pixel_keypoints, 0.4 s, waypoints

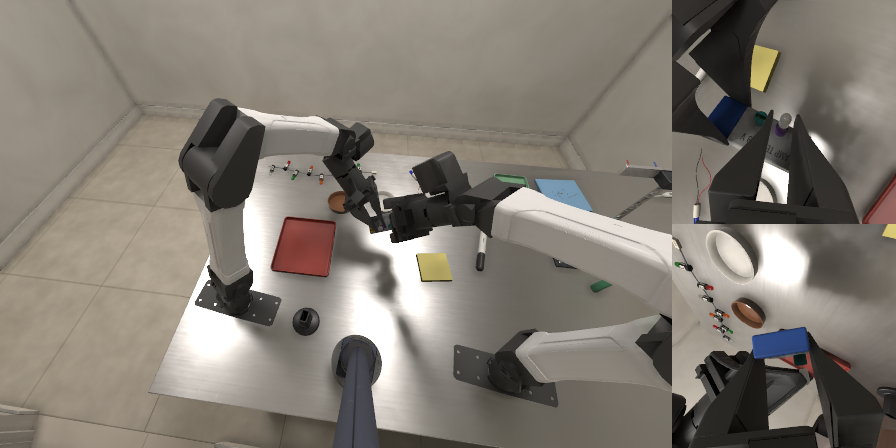R 160 -12 642, -45 13 89, 19 98 -4, 41. L 101 5 628, 58 74 35, -81 49 32, 21. Camera 635, 0 -57 -82

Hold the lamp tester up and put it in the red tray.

R605478500563474500568508500 L509434485531503483546489484
